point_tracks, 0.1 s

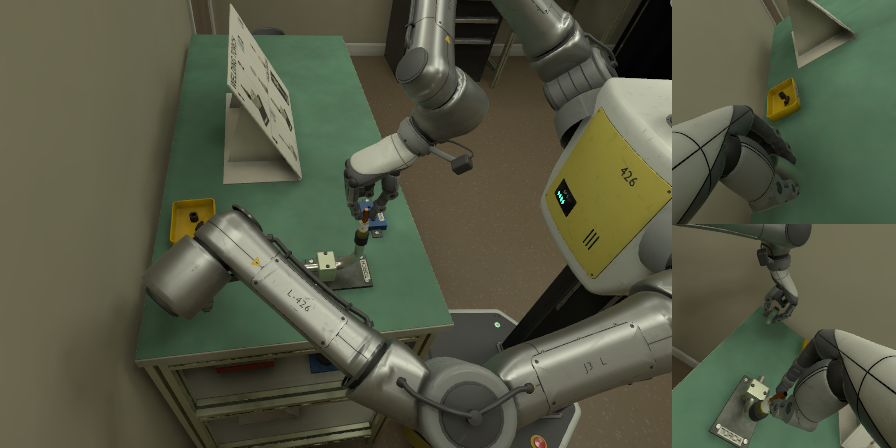R 51 -20 711, -8 67 74, -99 6 -15, 1, tips 16 37 134, 17 61 135, 7 49 68, -12 47 60. L -227 123 694, -8 67 74, 46 68 -57, 17, tips 16 -32 134, 26 -65 135, 7 -66 135, -11 -47 60. Base. Camera 688, 8 -67 -74
0: (374.4, 157.6, 0.623)
1: (370.1, 211.2, 0.713)
2: (358.2, 211.8, 0.710)
3: (0.016, 0.037, 0.134)
4: (0.017, 0.061, 0.135)
5: (0.007, 0.049, 0.068)
6: (-0.012, 0.047, 0.060)
10: (188.8, 251.6, 0.605)
11: (205.1, 303.6, 0.683)
12: (199.2, 286.8, 0.704)
13: (0.016, -0.032, 0.134)
14: (0.026, -0.065, 0.135)
15: (0.007, -0.066, 0.135)
16: (-0.011, -0.047, 0.060)
base: (0.000, 0.000, 0.000)

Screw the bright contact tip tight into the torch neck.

0: (374.2, 159.3, 0.625)
1: (369.6, 212.6, 0.716)
2: (358.3, 213.2, 0.713)
3: (0.016, 0.045, 0.132)
4: (0.018, 0.053, 0.133)
10: (188.9, 251.5, 0.605)
11: (203.9, 299.9, 0.687)
12: (200.4, 290.0, 0.700)
13: (0.015, -0.049, 0.128)
14: (0.023, -0.056, 0.132)
15: (0.006, -0.058, 0.132)
16: (-0.011, -0.046, 0.060)
